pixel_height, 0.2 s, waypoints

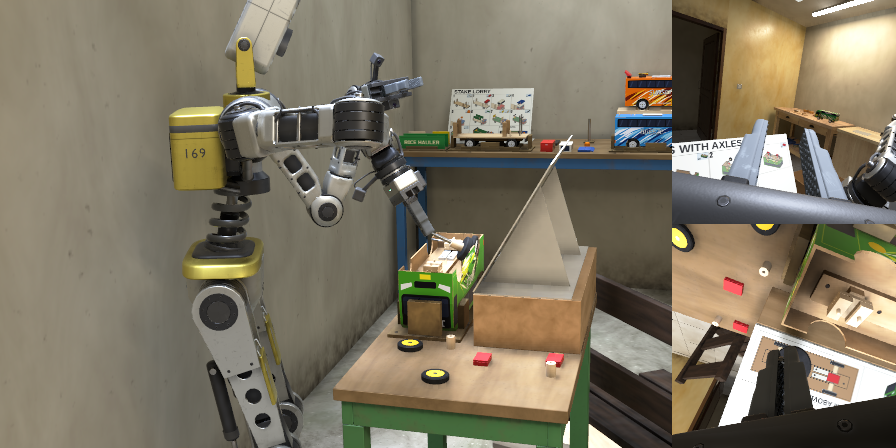R 169 436 1865, 48 86 -20, -15 31 94, 3. L 166 160 2153, 55 -22 -81, -82 7 -57, 31. Base. Camera 665, -1 22 98, 100 4 0

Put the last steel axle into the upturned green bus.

R420234209514526471497 L410083505 B500500500
